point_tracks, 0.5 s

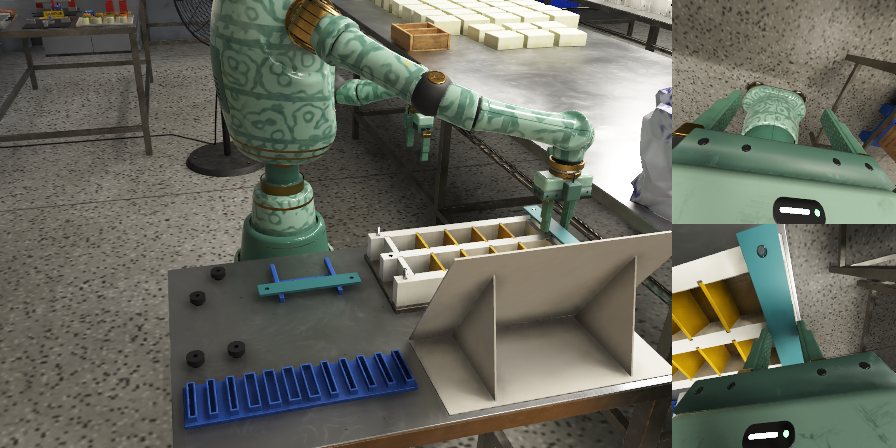R 471 1 1383, -1 88 47, 97 -11 21, 36. L 242 -223 1924, -1 88 47, 24 46 -85, 110. Base. Camera 1545, 1 -88 -47
0: (563.6, 172.2, 1.327)
1: (542.3, 224.9, 1.377)
2: (565.5, 222.2, 1.389)
10: (418.6, 109.8, 1.867)
11: (423.7, 156.5, 1.868)
12: (408.4, 140.9, 1.979)
base: (0.000, 0.000, 0.000)

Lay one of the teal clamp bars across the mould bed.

0: (562.9, 176.3, 1.332)
1: (549.1, 227.8, 1.386)
2: (557.5, 226.8, 1.391)
10: (418.5, 109.7, 1.867)
11: (423.6, 156.5, 1.868)
12: (408.3, 140.8, 1.979)
